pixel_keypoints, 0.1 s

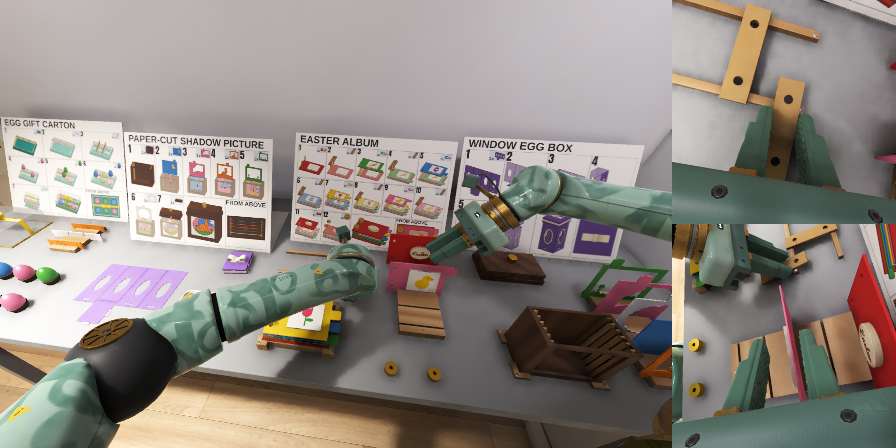R 206 58 532, -72 56 42, 13 -49 86, 27. L 34 135 607, 5 28 96, 100 6 -7, 21. Base. Head -22 39. Camera 508, 0 -78 -63

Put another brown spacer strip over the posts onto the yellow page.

L513576498518584500509583497 E500500
